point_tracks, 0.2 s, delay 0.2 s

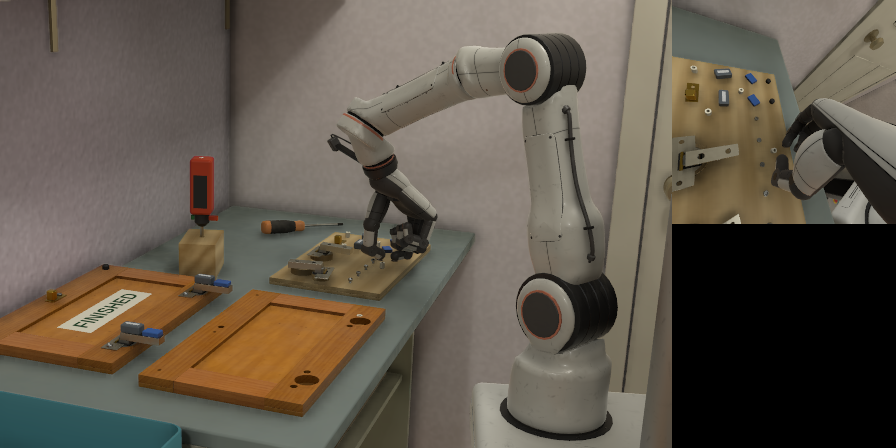R 100 74 1861, -21 96 16, 84 9 54, 5, tips 24 47 155, 26 86 157, 9 61 106, -14 57 94, -30 56 85. Camera 1391, 3 -96 -26
0: (400.0, 201.5, 1.842)
1: (381.1, 260.7, 1.855)
2: (391.6, 261.6, 1.868)
3: (0.024, 0.047, 0.155)
4: (0.026, 0.086, 0.157)
5: (0.009, 0.061, 0.106)
6: (-0.014, 0.057, 0.094)
7: (-0.030, 0.056, 0.085)

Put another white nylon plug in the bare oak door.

0: (396.9, 205.8, 1.855)
1: (378.0, 264.5, 1.868)
2: (388.3, 265.4, 1.881)
4: (0.025, 0.086, 0.157)
6: (-0.014, 0.056, 0.093)
